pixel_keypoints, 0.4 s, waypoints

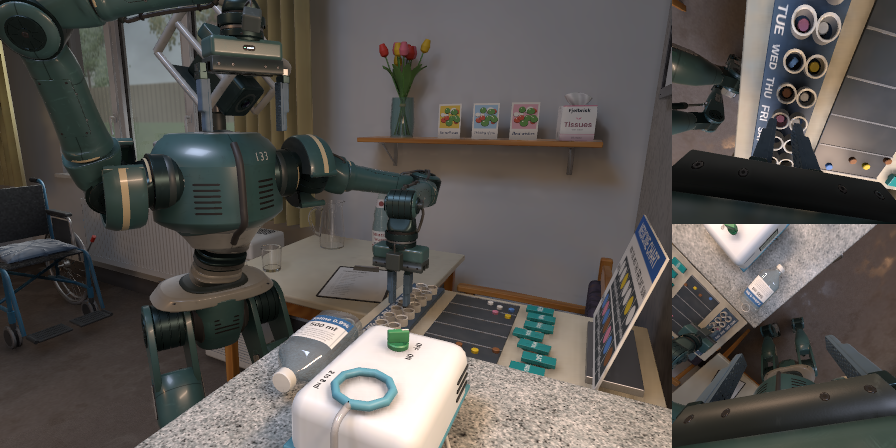R -139 -155 675, 0 97 23, -83 13 -54, 110. L 138 163 955, 0 97 22, 86 11 -49, 22. Base. Camera 1287, 0 -97 -23

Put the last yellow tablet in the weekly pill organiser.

R406225500 L622556371 B500500500
